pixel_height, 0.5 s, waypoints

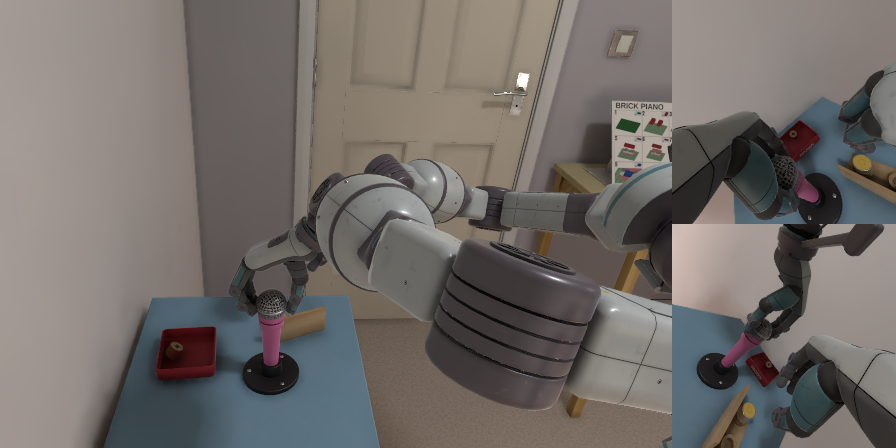R -28 613 928, -38 92 3, -80 -31 -51, 31, tips 21 33 153, 33 84 154, 9 84 154. L -79 605 779, 0 100 -2, 100 0 -6, 49, tips 21 -23 153, 30 -92 154, 5 -93 154. Camera 781, 3 48 87, 100 -6 0

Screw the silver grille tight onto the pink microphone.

R303263167500500500500t500500500i500500500m500500500 L271301178502535500504t500502500i499497500m500498500
